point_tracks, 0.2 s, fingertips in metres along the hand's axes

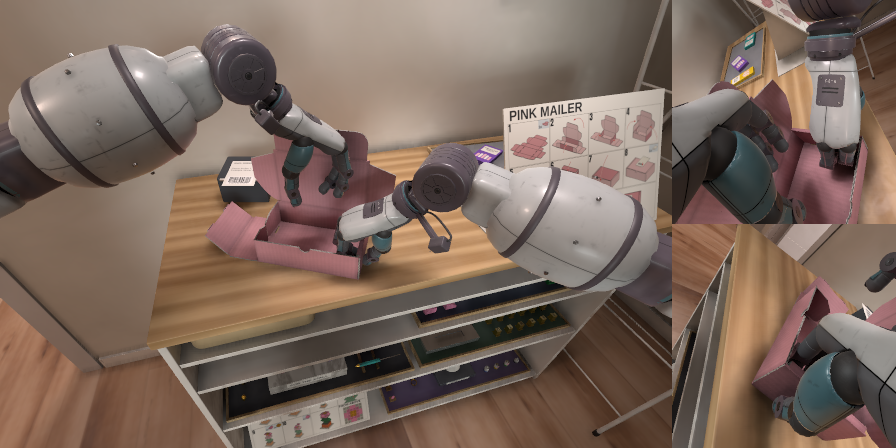R 55 69 666, 4 61 79, -98 -12 15, 3, tips 22 51 151, 29 75 153, 6 74 153. L -38 -60 610, -9 76 65, -86 26 -43, 54, tips 22 -19 153, 29 -103 155, 6 -83 155. Base. Head 0 41. Camera 512, 0 -76 -66
0: (363.5, 220.2, 0.571)
1: (367.5, 257.6, 0.664)
2: (356.2, 256.0, 0.667)
3 thumb: (0.022, 0.051, 0.151)
4 index: (0.029, 0.075, 0.153)
5 middle: (0.006, 0.074, 0.153)
10: (318.4, 130.7, 0.532)
11: (296.8, 195.6, 0.594)
12: (332.0, 186.8, 0.626)
13 thumb: (0.022, -0.019, 0.153)
14 index: (0.029, -0.103, 0.155)
15 middle: (0.006, -0.083, 0.155)
base: (0.000, 0.000, 0.000)
head: (0.000, 0.714)

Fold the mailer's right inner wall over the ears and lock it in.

0: (363.6, 220.2, 0.571)
1: (366.8, 257.5, 0.664)
2: (357.0, 256.1, 0.667)
3 thumb: (0.024, 0.074, 0.141)
4 index: (0.029, 0.061, 0.148)
5 middle: (0.006, 0.065, 0.150)
10: (336.2, 132.6, 0.535)
11: (309.5, 193.0, 0.602)
12: (341.8, 189.7, 0.626)
13 thumb: (0.022, -0.024, 0.153)
14 index: (0.029, -0.099, 0.155)
15 middle: (0.006, -0.077, 0.155)
